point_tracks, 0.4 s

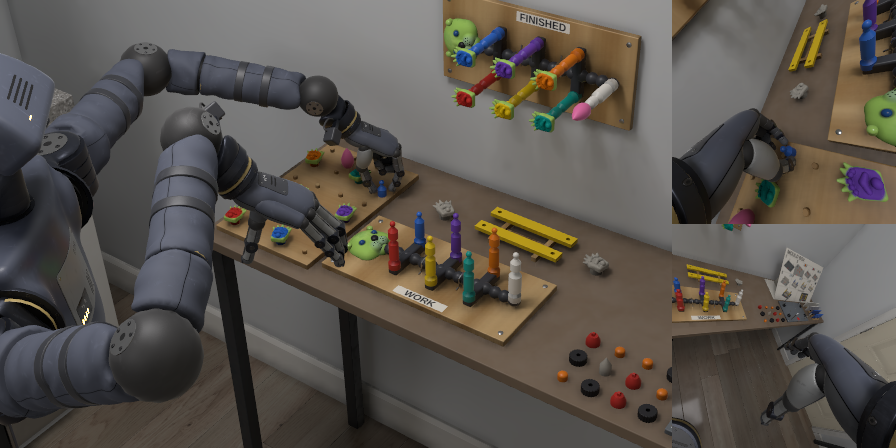R -57 36 1466, 7 81 58, 100 -9 0, 96, tips 15 -12 123, 21 106 124, 4 106 125, -13 107 122, -28 104 102. L 86 -71 2099, 7 81 58, -100 9 -1, 9, tips 15 -31 124, 16 -66 125, 6 -43 74, -10 -40 66, -21 -39 59. Base. Camera 1205, -7 -81 -58
0: (282.8, 174.2, 1.396)
1: (247.3, 254.6, 1.466)
2: (335.6, 246.8, 1.466)
3: (0.015, -0.012, 0.123)
4: (0.021, 0.106, 0.124)
5: (0.004, 0.106, 0.125)
6: (-0.013, 0.107, 0.122)
7: (-0.028, 0.104, 0.102)
10: (377.8, 130.2, 2.030)
11: (373.0, 185.8, 2.099)
12: (388.5, 184.5, 2.099)
13: (0.015, -0.031, 0.124)
14: (0.016, -0.066, 0.125)
15: (0.006, -0.043, 0.074)
16: (-0.010, -0.040, 0.066)
17: (-0.021, -0.039, 0.059)
base: (0.000, 0.000, 0.000)

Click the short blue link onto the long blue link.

0: (282.9, 174.3, 1.396)
1: (247.5, 254.7, 1.466)
2: (335.8, 247.0, 1.466)
10: (377.2, 125.6, 2.023)
11: (374.0, 181.4, 2.093)
12: (386.4, 180.3, 2.093)
13: (0.015, -0.034, 0.124)
14: (0.016, -0.063, 0.125)
15: (0.006, -0.044, 0.073)
16: (-0.010, -0.040, 0.065)
17: (-0.022, -0.039, 0.060)
